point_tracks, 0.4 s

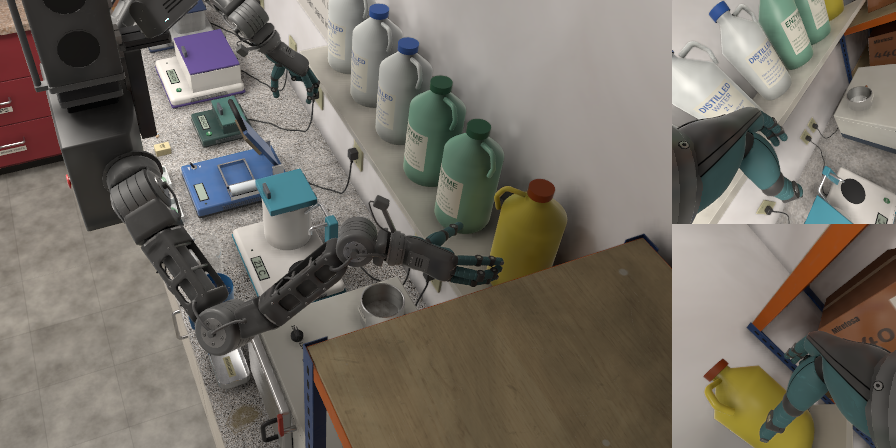R 259 39 1388, 87 -21 45, 49 58 -65, 96, tips 15 -12 123, 21 106 124, 4 106 125, -13 107 122. L -108 -324 1891, -2 70 72, -99 -13 11, 69, tips 15 -5 125, 24 -89 125, 6 -89 125, -10 -40 66. Base. Camera 1813, 2 -70 -72
0: (422.7, 259.5, 1.334)
1: (457.0, 225.8, 1.426)
2: (495.4, 263.4, 1.350)
3: (0.015, -0.012, 0.123)
4: (0.021, 0.106, 0.124)
5: (0.004, 0.106, 0.125)
6: (-0.013, 0.107, 0.122)
10: (290.7, 53.1, 1.805)
11: (274.7, 92.1, 1.896)
12: (309.4, 96.2, 1.886)
13: (0.015, -0.005, 0.125)
14: (0.024, -0.089, 0.125)
15: (0.006, -0.089, 0.125)
16: (-0.010, -0.040, 0.066)
base: (0.000, 0.000, 0.000)

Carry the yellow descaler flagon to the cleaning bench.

0: (423.0, 268.4, 1.362)
1: (458.3, 230.9, 1.447)
2: (494.6, 271.5, 1.376)
10: (292.0, 58.9, 1.817)
11: (276.1, 97.2, 1.908)
12: (310.4, 101.6, 1.898)
13: (0.015, -0.005, 0.124)
14: (0.024, -0.089, 0.126)
